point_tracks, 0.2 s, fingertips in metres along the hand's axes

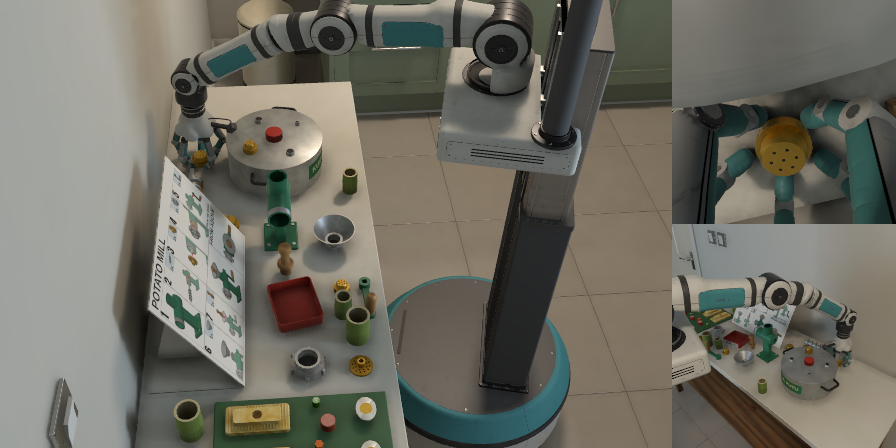R -355 -174 2099, -1 71 71, -93 25 -26, 55, tips 0 -36 146, 34 -11 146, 21 29 146, -21 29 146, -34 -11 146. Base. Camera 1380, 1 -71 -71
0: (194.0, 119.8, 2.014)
1: (213.2, 153.1, 2.109)
2: (185.1, 159.7, 2.089)
3 thumb: (0.000, -0.036, 0.146)
4 index: (0.034, -0.011, 0.146)
5 middle: (0.021, 0.029, 0.146)
6 ring: (-0.021, 0.029, 0.146)
7 little: (-0.034, -0.011, 0.146)
base: (0.000, 0.000, 0.000)

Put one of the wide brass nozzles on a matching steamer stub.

0: (194.0, 119.8, 2.014)
1: (214.0, 153.0, 2.109)
2: (184.3, 160.0, 2.088)
3 thumb: (0.000, -0.037, 0.147)
4 index: (0.036, -0.011, 0.147)
5 middle: (0.022, 0.031, 0.147)
6 ring: (-0.022, 0.031, 0.147)
7 little: (-0.035, -0.011, 0.147)
